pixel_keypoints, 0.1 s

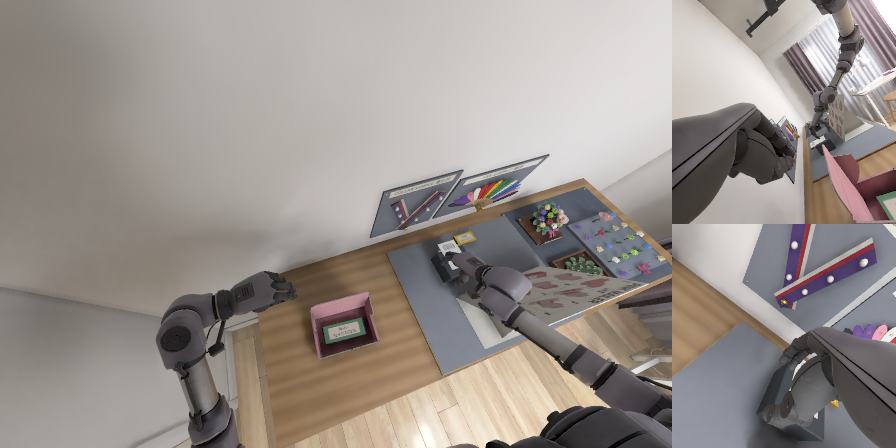R 418 175 815, 0 49 87, -31 -83 46, 62, tips 15 8 125, 24 85 126, 5 85 125, -11 40 66, -27 38 59. L -116 184 572, 58 21 78, -72 58 38, 0, tips 15 -43 122, 21 -53 126, 5 -49 125, -12 -41 60, -27 -39 55. Base. Camera 1722, 0 -49 -87

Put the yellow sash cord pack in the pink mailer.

R630553500619589497606553503t500500500i500500500m500500500r500500500l500500500 L411609499451608500456603500t499500500i500503499m500501499r500500500l500501499 B518450500
